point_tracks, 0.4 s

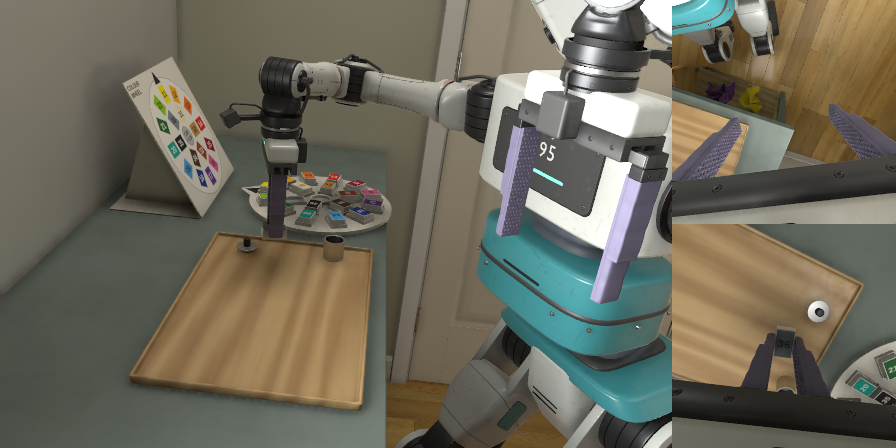R -107 4 1109, -9 91 41, -18 -41 89, 26. L 214 29 622, -8 90 42, 40 41 -82, 128. Base. Camera 551, 8 -91 -41
0: (277.6, 159.9, 1.060)
1: (275.2, 230.7, 1.088)
2: (272.8, 219.7, 1.129)
10: (582.9, 134.6, 0.572)
11: (609.7, 290.0, 0.562)
12: (505.6, 221.3, 0.683)
base: (0.000, 0.000, 0.000)

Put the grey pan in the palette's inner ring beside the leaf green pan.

0: (285.7, 142.5, 1.151)
1: (284.3, 207.7, 1.183)
2: (281.1, 198.9, 1.220)
10: (582.6, 134.3, 0.572)
11: (609.6, 289.7, 0.561)
12: (505.4, 221.2, 0.682)
